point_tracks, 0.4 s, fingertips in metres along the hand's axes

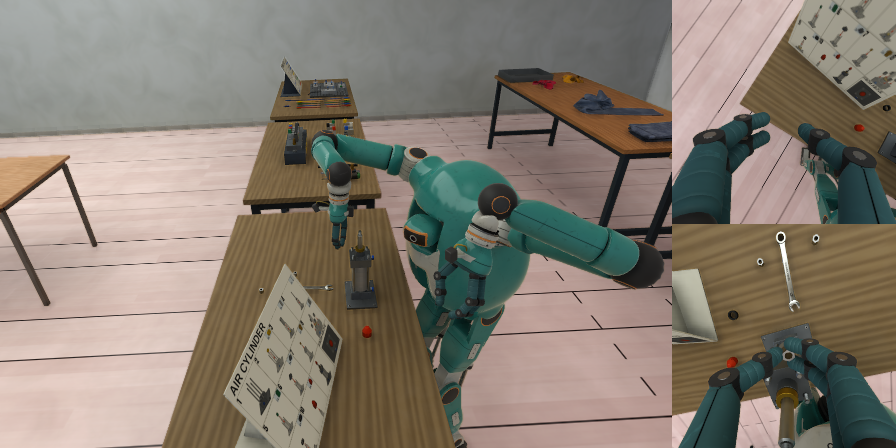R 6 61 1349, -2 88 47, 20 -46 86, 1, tips 0 -9 145, 12 8 146, -12 11 146. L 235 170 885, -33 91 27, -51 -41 76, 30, tips 0 24 146, 12 -23 147, -12 -23 147. Base. Camera 940, -3 -86 -51
0: (337.7, 208.3, 1.292)
1: (336.3, 244.0, 1.340)
2: (337.6, 240.6, 1.358)
3 thumb: (0.000, -0.009, 0.145)
4 index: (0.012, 0.008, 0.146)
5 middle: (-0.012, 0.011, 0.146)
10: (472.0, 253.4, 0.853)
11: (439.8, 298.2, 0.904)
12: (457.0, 311.5, 0.866)
13 thumb: (0.000, 0.024, 0.146)
14 index: (0.012, -0.023, 0.147)
15 middle: (-0.012, -0.023, 0.147)
base: (0.000, 0.000, 0.000)

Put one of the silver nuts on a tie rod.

0: (350.7, 203.8, 1.284)
1: (350.7, 239.1, 1.337)
2: (351.2, 235.7, 1.354)
3 thumb: (0.000, -0.005, 0.143)
4 index: (0.012, 0.005, 0.145)
5 middle: (-0.012, 0.006, 0.144)
10: (472.1, 253.3, 0.853)
11: (439.9, 298.1, 0.904)
12: (457.1, 311.4, 0.866)
13 thumb: (0.000, 0.025, 0.146)
